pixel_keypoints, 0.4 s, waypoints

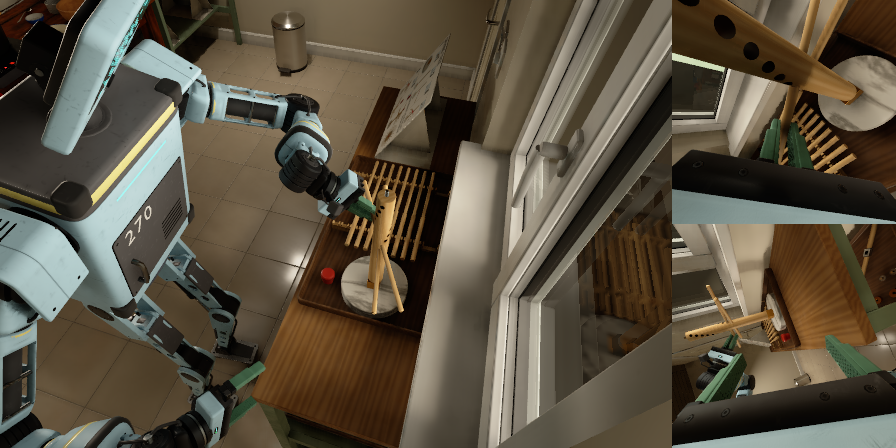R -166 327 838, 63 -30 71, -24 80 55, 110. L 85 -25 987, 78 42 48, -63 55 54, 12. Base. Camera 1815, -1 -62 -78

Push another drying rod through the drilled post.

R366798500 L495449498532487495538480501 B500500500
